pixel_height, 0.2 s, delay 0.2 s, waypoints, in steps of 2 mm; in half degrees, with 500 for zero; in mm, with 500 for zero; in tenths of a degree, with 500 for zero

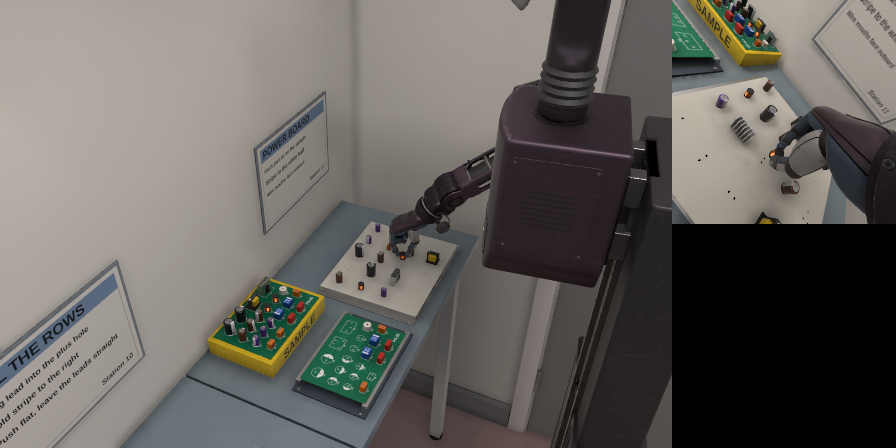R 128 932 1171, 0 100 0, -98 0 21, 3, tips 13 28 104, 14 49 105, 5 37 54, -8 35 47, -18 35 43. Base. Camera 1792, -2 59 81, 100 3 0

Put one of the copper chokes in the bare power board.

R402250433500499500497t501511496i502489497m500501498r500500500l500500500 B501500500
